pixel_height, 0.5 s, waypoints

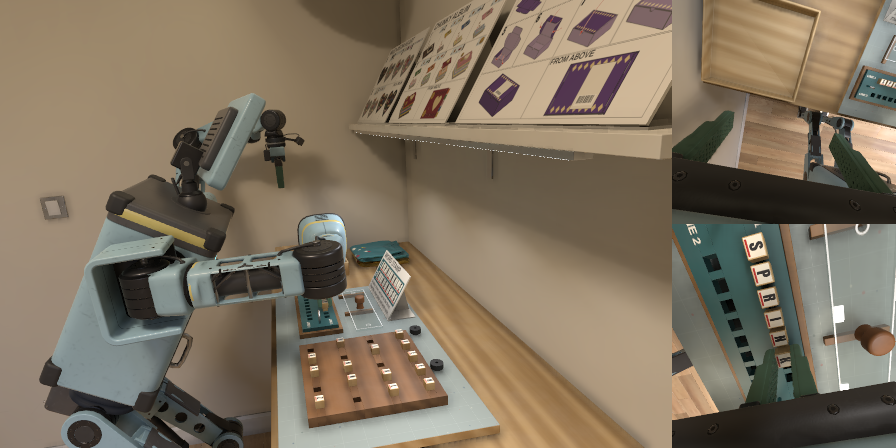R -70 488 1094, 0 100 0, 99 0 15, 16. L -208 203 1473, 0 100 0, 16 0 -99, 110. Base. Camera 554, -2 24 97, 100 8 0

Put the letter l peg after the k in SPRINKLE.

R324304058500499500516 L280181352500500500500 B500500500
